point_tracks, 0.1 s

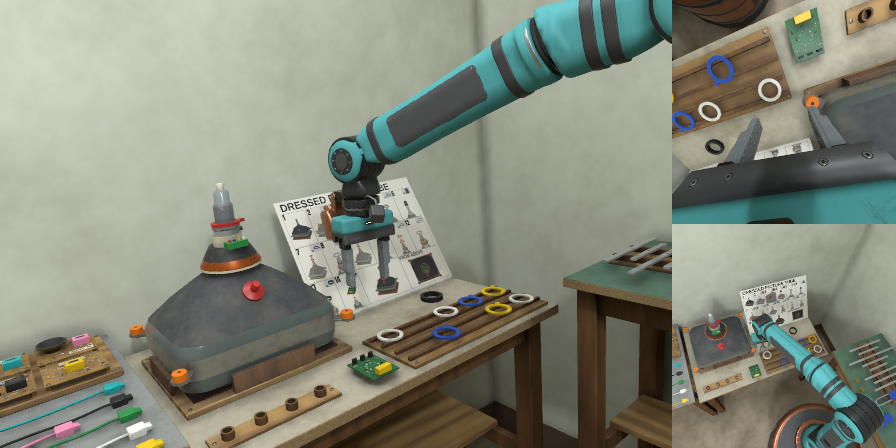R 61 98 970, 10 98 19, -87 18 -46, 65. Camera 433, -10 -97 -20
0: (361.1, 213.0, 0.947)
1: (385.1, 269.5, 0.989)
2: (347.8, 279.6, 0.951)

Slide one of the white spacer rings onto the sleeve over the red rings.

0: (377.6, 242.0, 0.957)
1: (399.8, 296.1, 1.003)
2: (365.5, 308.2, 0.959)
